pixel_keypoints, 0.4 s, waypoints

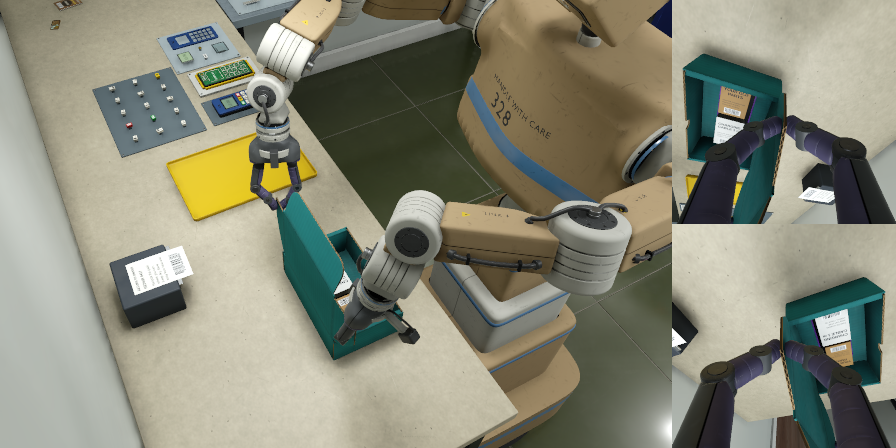R -111 -40 1157, 0 80 60, 100 -4 6, 0, tips 0 -7 146, 0 7 146. L 27 171 989, -21 49 85, -64 59 -50, 0, tips 0 6 146, 0 -7 146. Base. Camera 1053, 2 -63 -78

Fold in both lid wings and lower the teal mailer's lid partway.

R462391494453465503462471497t500515492i500478487 L545576529524641515526626517t500485492i500524487 B500500499
